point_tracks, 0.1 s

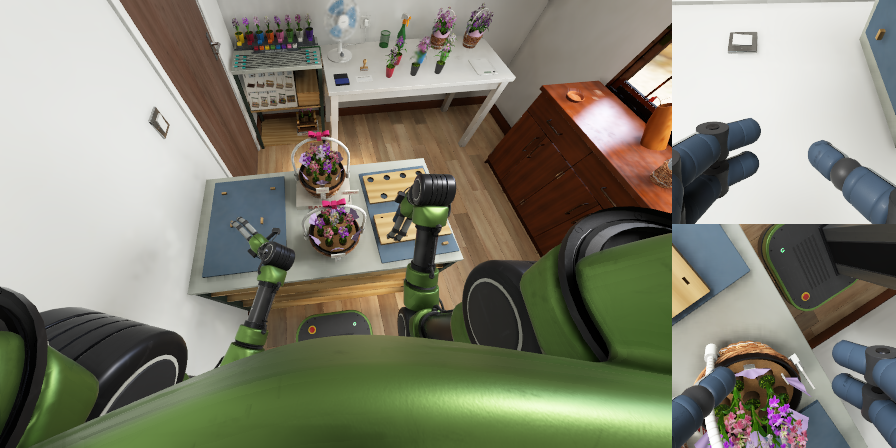R 191 10 726, -22 62 76, -27 70 -66, 60, tips 0 -39 145, 12 38 146, -12 38 147. L -341 8 792, -75 -57 33, -5 55 84, 30, tips 0 24 146, 12 -23 147, -12 -23 147. Base. Camera 963, 0 -45 -89
0: (411.6, 200.6, 0.635)
1: (395.0, 217.7, 0.752)
2: (392.5, 235.3, 0.700)
3: (0.000, -0.039, 0.145)
4: (0.012, 0.038, 0.146)
5: (-0.012, 0.038, 0.147)
10: (260.5, 245.8, 0.753)
11: (240.8, 229.1, 0.813)
12: (236.4, 221.5, 0.772)
13: (0.000, 0.024, 0.146)
14: (0.012, -0.023, 0.147)
15: (-0.012, -0.023, 0.147)
base: (0.000, 0.000, 0.000)

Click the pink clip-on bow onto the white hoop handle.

0: (407.7, 203.6, 0.680)
1: (389.6, 222.1, 0.790)
2: (385.1, 235.9, 0.731)
5: (-0.012, 0.037, 0.147)
10: (260.5, 245.7, 0.753)
11: (240.8, 229.0, 0.813)
12: (236.4, 221.4, 0.772)
